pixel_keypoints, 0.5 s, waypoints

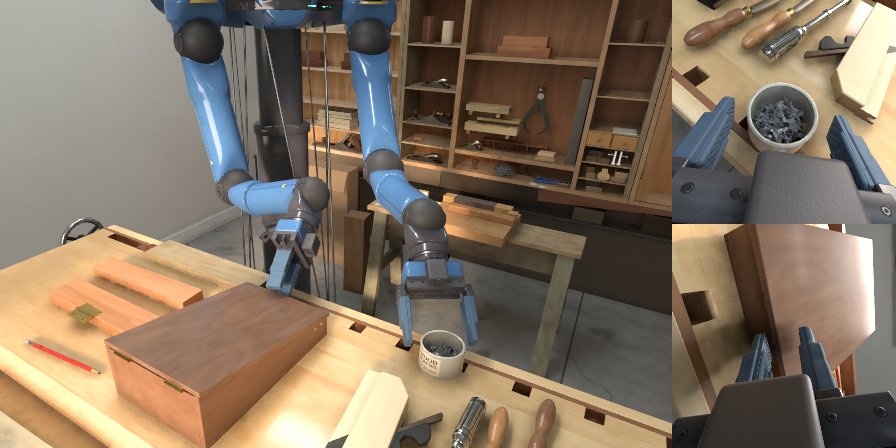R -102 115 851, -23 79 -57, -26 -61 -75, 30. L 163 176 738, 1 84 -55, -100 0 -2, 91. Camera 512, 1 -91 -42

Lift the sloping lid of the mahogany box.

R458487476445579479435558477 L594583491570688490637687490
